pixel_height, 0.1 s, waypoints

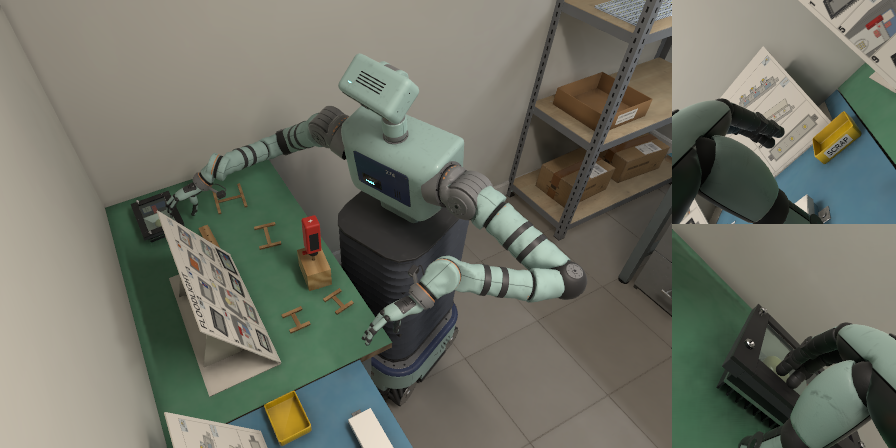R -548 1121 1172, -32 94 -13, -87 -35 -36, 54, tips 13 4 104, 17 71 106, 3 69 105. L 65 1017 637, -38 89 -24, 74 45 50, 81, tips 13 10 103, 18 -89 104, 3 -89 105. Base. Camera 1165, -3 71 70, 100 4 0

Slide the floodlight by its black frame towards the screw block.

R181206082501501500506t500499500i501505500m501505500 L381333149500500500500t500500500 B500500500
